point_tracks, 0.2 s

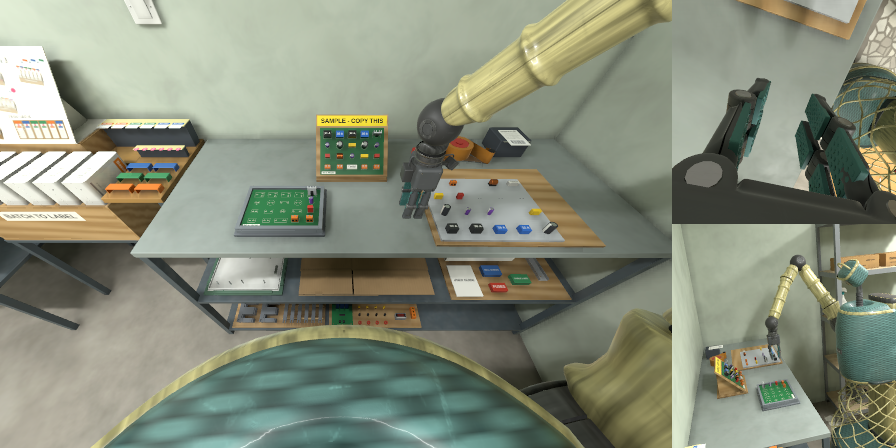R 205 -48 636, 0 65 76, -1 76 -65, 38. Base. Camera 554, 0 -65 -76
0: (423.0, 168.6, 0.545)
1: (408.2, 197.8, 0.655)
2: (412.6, 213.0, 0.617)
base: (0.000, 0.000, 0.000)

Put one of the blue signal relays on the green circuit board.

0: (446.8, 168.8, 0.542)
1: (428.4, 198.2, 0.652)
2: (434.0, 213.5, 0.614)
